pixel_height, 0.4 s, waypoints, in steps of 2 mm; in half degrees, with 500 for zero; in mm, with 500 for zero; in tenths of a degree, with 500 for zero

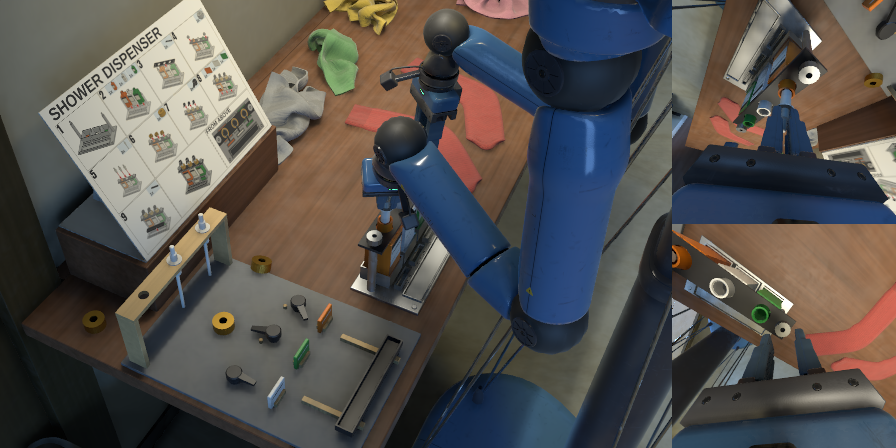R 176 908 1134, -6 100 1, -33 -3 94, 32. L 96 912 971, -2 90 43, -100 1 -6, 11. Base. Camera 1910, 1 71 71, 100 -1 0

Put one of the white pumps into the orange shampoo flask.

R425136501 L385201496500500500489 B500500500
